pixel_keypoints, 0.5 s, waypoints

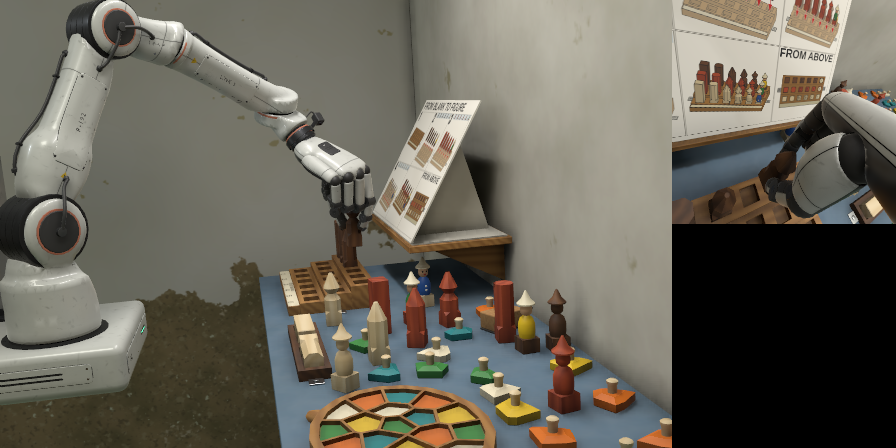R 35 -5 1650, 17 94 30, 80 5 -60, 12, tips 21 42 176, 22 89 177, 10 64 89, -14 61 79, -31 59 72. Base. Camera 433, -8 -98 -17

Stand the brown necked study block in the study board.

R502447517509525515517525519t502518495i503483494m500500500r500500500l501499501 B500500500
